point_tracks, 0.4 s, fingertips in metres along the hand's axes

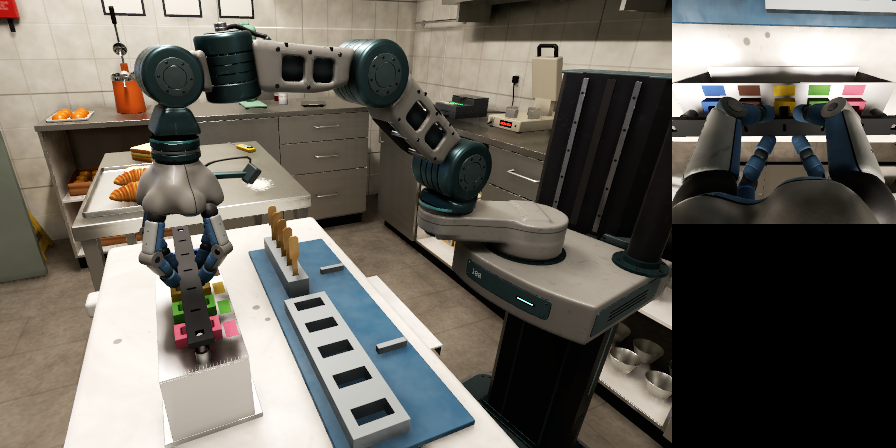R -215 63 580, -5 92 38, -37 33 -87, 39, tips 0 -29 156, 29 0 157, 0 29 157, -29 0 156. Base. Camera 1297, 0 -91 -41
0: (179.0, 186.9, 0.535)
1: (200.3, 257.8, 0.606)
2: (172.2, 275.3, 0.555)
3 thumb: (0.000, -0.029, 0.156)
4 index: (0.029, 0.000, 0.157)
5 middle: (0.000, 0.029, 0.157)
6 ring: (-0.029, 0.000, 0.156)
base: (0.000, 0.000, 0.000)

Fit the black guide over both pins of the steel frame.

0: (180.3, 197.5, 0.541)
1: (198.2, 268.6, 0.605)
2: (177.3, 282.2, 0.567)
3 thumb: (0.000, -0.017, 0.151)
4 index: (0.009, 0.000, 0.147)
5 middle: (0.000, 0.009, 0.147)
6 ring: (-0.009, 0.000, 0.148)
